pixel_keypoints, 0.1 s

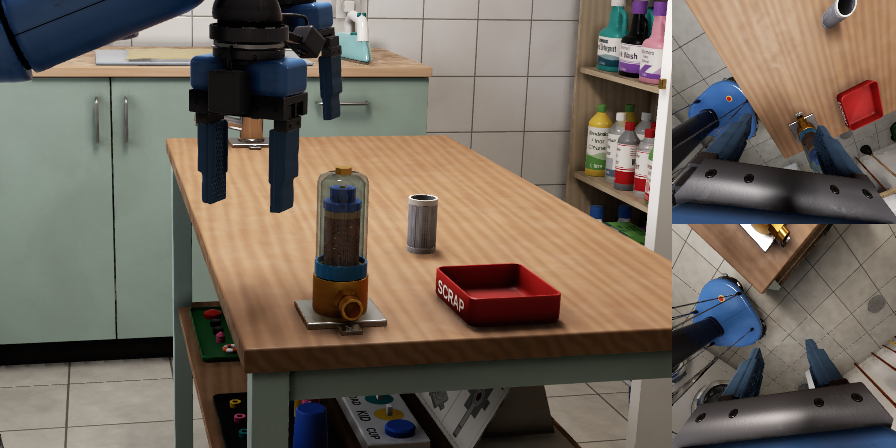R -81 -29 1021, -3 97 25, 91 13 -39, 59. L -50 -139 1341, 5 97 24, 91 5 -41, 86. Base. Camera 408, 3 -97 -24

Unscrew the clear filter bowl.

R412256477386448487437468466 L466177469500339457443329480 B500500500
